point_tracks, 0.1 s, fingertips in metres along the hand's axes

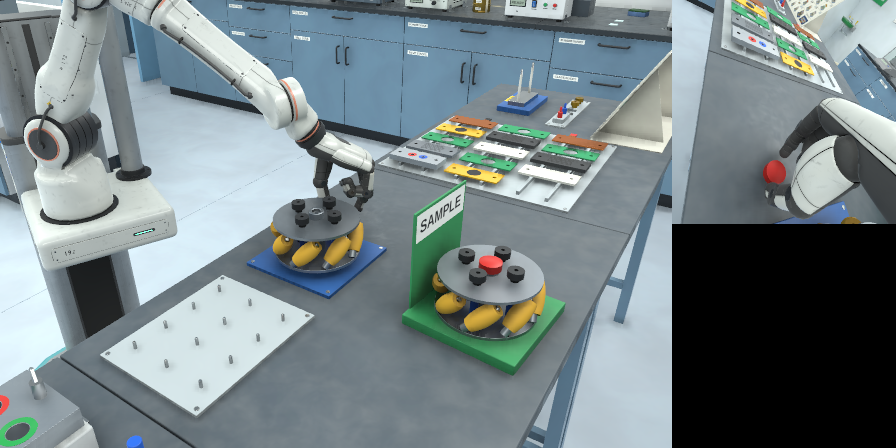R 20 -40 1290, 2 88 48, 93 -19 32, 27, tips 21 33 177, 22 100 178, 8 62 106, -14 57 94, -31 55 84. Camera 616, -2 -87 -48
0: (343.2, 154.6, 1.232)
1: (334.1, 207.0, 1.283)
2: (353.5, 203.1, 1.297)
3 thumb: (0.021, 0.033, 0.177)
4 index: (0.022, 0.100, 0.178)
5 middle: (0.008, 0.062, 0.106)
6 ring: (-0.014, 0.057, 0.094)
7 little: (-0.031, 0.055, 0.084)

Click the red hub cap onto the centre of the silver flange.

0: (343.5, 159.7, 1.237)
1: (334.4, 211.7, 1.288)
2: (353.8, 207.8, 1.303)
4 index: (0.021, 0.100, 0.178)
5 middle: (0.008, 0.062, 0.105)
7 little: (-0.030, 0.055, 0.084)
